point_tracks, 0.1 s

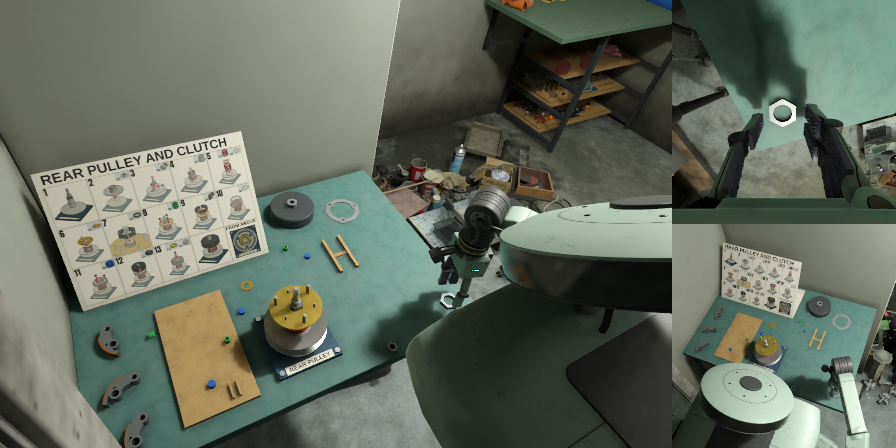R 266 148 1012, -7 71 70, -14 -71 69, 52. Base. Camera 1699, 7 -70 -71
0: (467.4, 253.6, 0.928)
1: (457.8, 301.6, 0.987)
2: (447.4, 275.8, 1.038)
base: (0.000, 0.000, 0.000)

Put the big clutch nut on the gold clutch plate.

0: (465.9, 258.8, 0.936)
1: (456.5, 306.1, 0.996)
2: (446.3, 280.2, 1.046)
